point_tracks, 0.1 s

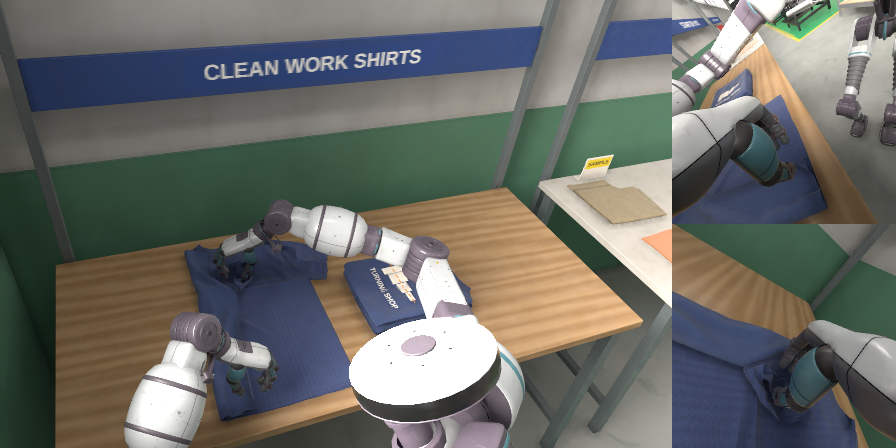R -314 152 1747, -16 77 62, -99 -10 -14, 37, tips 21 29 153, 30 87 154, 6 87 155. L -205 397 1370, -8 78 62, -92 18 -34, 35, tips 22 -30 153, 30 -86 155, 6 -85 155. Base. Camera 1262, 8 -78 -62
0: (236.2, 243.0, 1.673)
1: (243.3, 272.7, 1.751)
2: (224.7, 271.0, 1.743)
3: (0.021, 0.029, 0.153)
4: (0.030, 0.087, 0.154)
5: (0.006, 0.087, 0.155)
10: (250.5, 354.2, 1.295)
11: (240.1, 388.5, 1.360)
12: (262.0, 382.3, 1.379)
13: (0.022, -0.030, 0.153)
14: (0.030, -0.086, 0.155)
15: (0.006, -0.085, 0.155)
base: (0.000, 0.000, 0.000)

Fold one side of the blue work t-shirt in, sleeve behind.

0: (236.3, 244.2, 1.676)
1: (243.4, 273.8, 1.753)
2: (224.8, 272.1, 1.746)
4: (0.030, 0.087, 0.155)
5: (0.006, 0.087, 0.154)
10: (250.5, 354.1, 1.295)
11: (240.1, 388.5, 1.360)
12: (262.1, 382.3, 1.379)
13: (0.021, -0.029, 0.153)
15: (0.006, -0.086, 0.155)
